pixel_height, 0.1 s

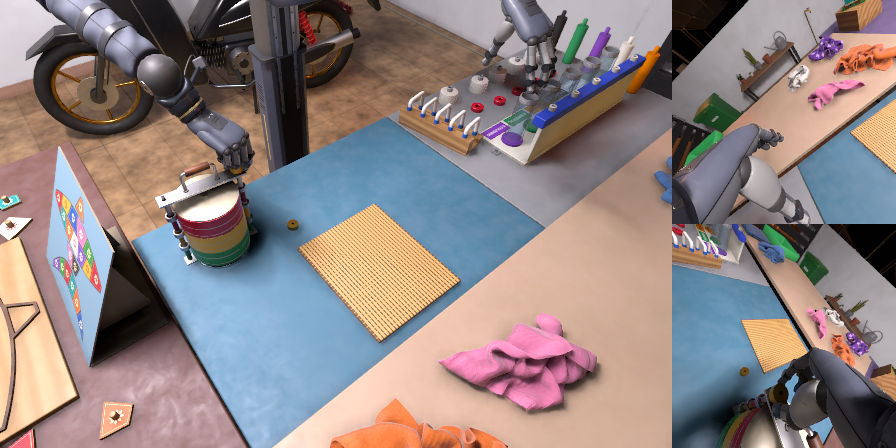R -207 592 663, 0 100 0, 96 0 -29, 12, tips 11 27 125, 19 64 125, 7 45 69, -10 42 62, -22 41 56. L 341 425 747, 0 100 0, -56 0 83, 96, tips 15 12 123, 21 -106 124, 4 -106 125, -13 -107 122, -28 -104 102. Base. Camera 818, 1 76 65, 100 -1 0

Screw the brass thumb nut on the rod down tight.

R235164226500500500488t508517495i499485495m500500499r500500499l500500500 L508072393 B500500500
